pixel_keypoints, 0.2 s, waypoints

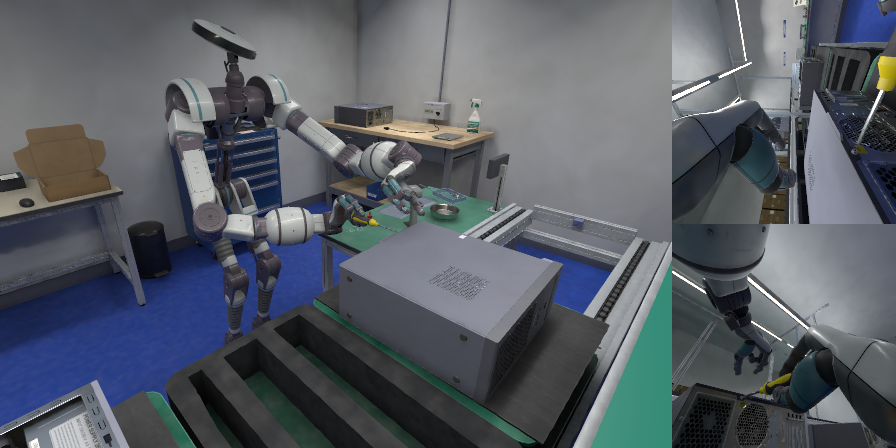R 81 -21 1215, 49 38 -78, -24 -80 -55, 7, tips 23 38 153, 25 75 155, 9 56 79. L 210 -41 1024, 39 76 -52, 76 6 65, 24, tips 21 -27 153, 22 -89 155, 9 -54 93. Base. Camera 1496, -1 -91 -41

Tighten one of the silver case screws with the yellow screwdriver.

R504477504524494496524486505t504522493i503479492m500500500 L554431500579477498571476503t500500500i500500500m500500500 B500500500
